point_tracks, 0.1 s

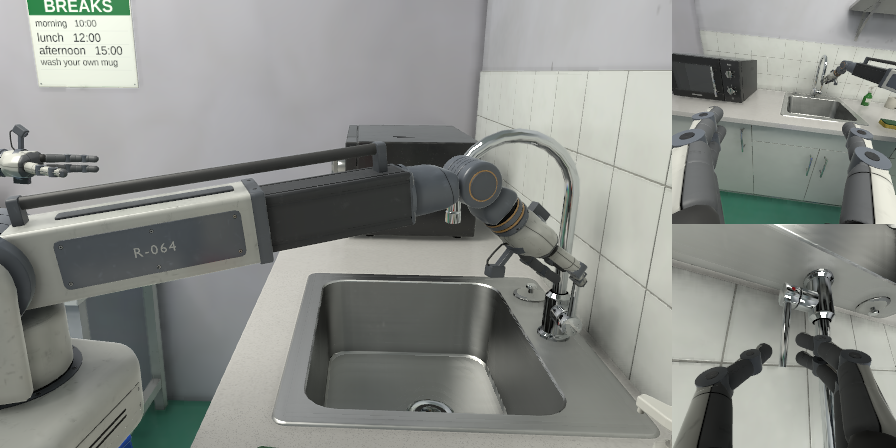R 360 78 818, 72 56 40, -35 -21 91, 25, tips 0 -22 146, 12 21 147, -12 21 147. L -556 -120 1125, 100 7 4, 2 23 -97, 126, tips 0 75 145, 12 -74 147, -12 -74 147. Camera 617, 1 -96 -28
0: (521.5, 230.4, 0.770)
1: (577.1, 277.6, 0.797)
2: (555.1, 269.1, 0.839)
3: (0.000, -0.022, 0.146)
4: (0.012, 0.021, 0.147)
5: (-0.012, 0.021, 0.147)
10: (18.8, 163.1, 1.121)
11: (59.0, 171.9, 1.054)
12: (90.5, 163.0, 1.196)
13: (0.000, 0.075, 0.145)
14: (0.012, -0.074, 0.147)
15: (-0.012, -0.074, 0.147)

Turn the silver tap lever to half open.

0: (531.0, 227.2, 0.769)
1: (582.1, 278.4, 0.799)
2: (559.5, 268.8, 0.841)
3: (0.000, -0.023, 0.146)
10: (18.8, 163.1, 1.121)
11: (59.1, 172.0, 1.054)
12: (90.5, 163.0, 1.196)
